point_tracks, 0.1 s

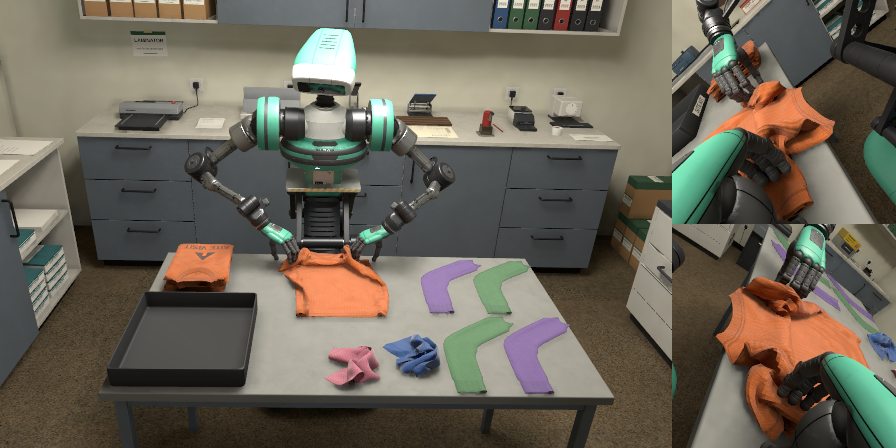R -178 116 1997, 6 91 41, 96 5 -27, 47, tips 15 16 124, 21 78 125, 4 77 126, -13 78 122, -28 80 109. L 104 116 2018, -14 89 43, 99 11 11, 46, tips 15 -16 125, 21 -78 125, 4 -77 125, -13 -78 122, -28 -80 109. Base. Camera 1012, 3 -90 -44
0: (280.3, 225.1, 1.948)
1: (274.9, 255.7, 2.006)
2: (292.9, 257.0, 1.988)
3: (0.015, 0.016, 0.124)
4: (0.021, 0.078, 0.125)
5: (0.004, 0.077, 0.126)
6: (-0.013, 0.078, 0.122)
7: (-0.028, 0.080, 0.109)
10: (370.2, 225.6, 1.967)
11: (373.7, 256.9, 2.021)
12: (355.2, 255.0, 2.014)
13: (0.015, -0.016, 0.125)
14: (0.021, -0.078, 0.125)
15: (0.004, -0.077, 0.125)
16: (-0.013, -0.078, 0.122)
17: (-0.028, -0.080, 0.109)
base: (0.000, 0.000, 0.000)

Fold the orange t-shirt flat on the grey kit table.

0: (280.1, 226.9, 1.951)
1: (274.8, 257.4, 2.009)
2: (292.6, 258.8, 1.992)
3: (0.015, 0.015, 0.124)
7: (-0.027, 0.081, 0.109)
10: (370.0, 227.8, 1.970)
11: (373.6, 259.0, 2.025)
12: (355.1, 257.1, 2.018)
15: (0.004, -0.078, 0.126)
16: (-0.013, -0.079, 0.122)
17: (-0.028, -0.081, 0.109)
